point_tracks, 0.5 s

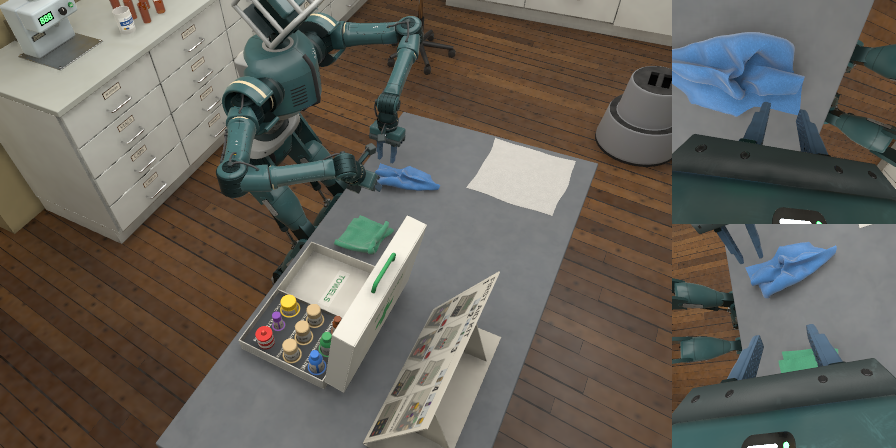R 99 -121 1724, 36 16 92, 86 34 -39, 61. L 172 -227 1925, 3 72 69, -86 -33 38, 37. Base. Camera 1343, -8 -67 -74
0: (354.6, 173.8, 1.614)
1: (355.8, 179.1, 1.740)
2: (379.1, 187.3, 1.708)
10: (386.5, 126.4, 1.843)
11: (378.0, 153.8, 1.936)
12: (393.1, 158.5, 1.914)
base: (0.000, 0.000, 0.000)

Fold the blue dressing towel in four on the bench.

0: (354.7, 173.7, 1.614)
1: (356.0, 179.1, 1.740)
2: (379.3, 187.3, 1.709)
10: (386.7, 127.4, 1.849)
11: (378.2, 154.7, 1.943)
12: (393.2, 159.4, 1.921)
